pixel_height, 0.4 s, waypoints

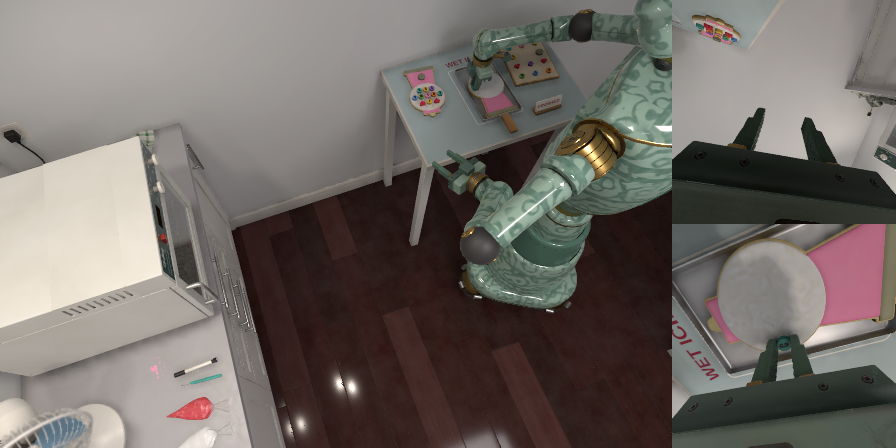R 413 1396 1201, 0 100 0, 23 1 -97, 19. L 239 1257 791, -63 19 76, -77 0 -64, 52. Base. Camera 1428, -7 91 42, 100 8 0

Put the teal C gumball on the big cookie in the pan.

R474084029500500500515 B500500500
